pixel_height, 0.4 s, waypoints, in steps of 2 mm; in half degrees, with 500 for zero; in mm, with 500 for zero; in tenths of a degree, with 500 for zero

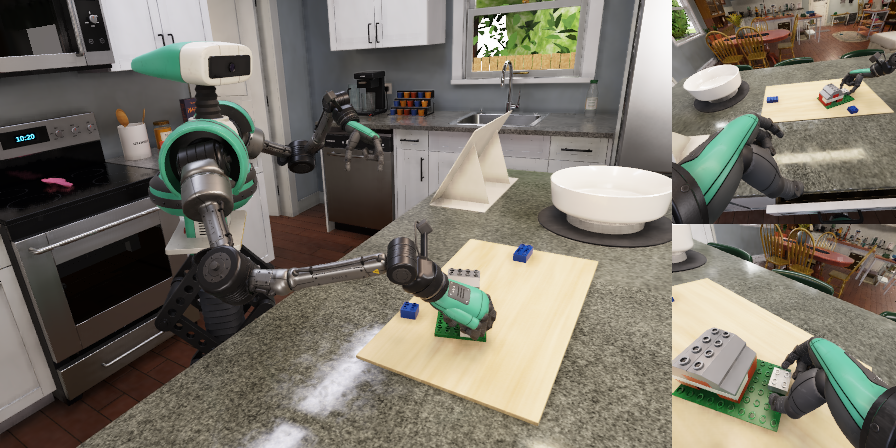R 215 512 747, 14 90 41, 94 1 -34, 27, tips 15 18 124, 16 76 125, 6 43 74, -10 41 66, -21 40 59. L 54 321 1238, -15 87 -47, -95 1 32, 51, tips 15 -2 124, 15 -92 125, 6 -43 74, -10 -40 66, -21 -39 60. Base. Camera 1468, -3 36 93, 100 7 0

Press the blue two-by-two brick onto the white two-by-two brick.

R468302500500500500503t500498500i500502500m500500500r500500500l500500500 L363166573499500500501t500500500i500501500m500500499r500500501l500500500 B500500500
